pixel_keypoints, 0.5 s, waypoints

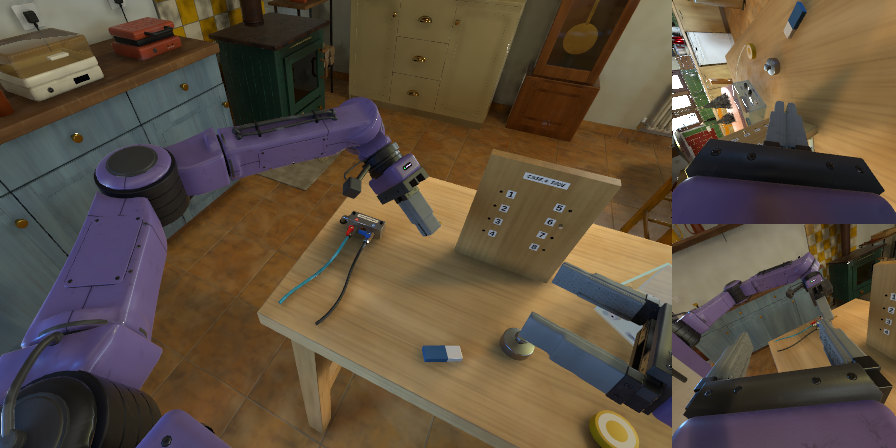R 224 79 335, -71 -43 56, 70 -37 60, 94. L 160 4 568, 58 81 6, -31 16 94, 4. Base. Camera 1333, 0 -71 -70

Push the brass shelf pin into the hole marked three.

R866738500 L576442520626510498634503511 B500500500
